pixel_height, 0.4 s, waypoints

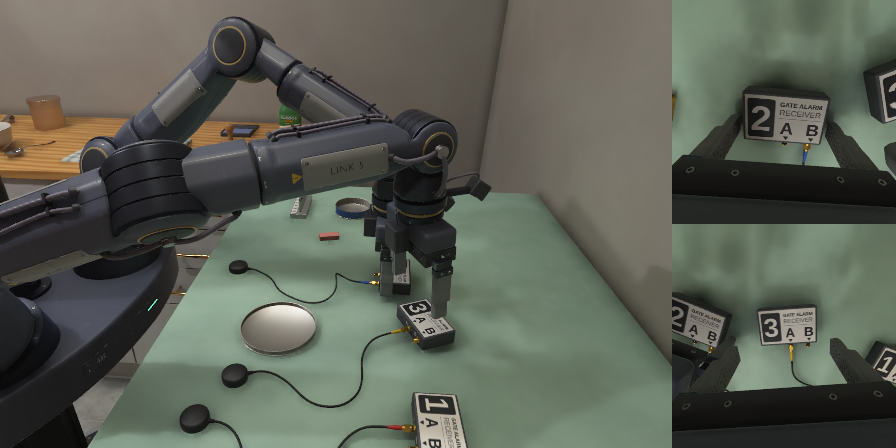R 125 384 545, 8 100 3, 36 0 -93, 104. L 97 446 677, 0 100 0, -13 0 -99, 98. Camera 467, 0 46 89, 100 -1 0

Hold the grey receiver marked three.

R416286082500500499500 L365239092487514494500
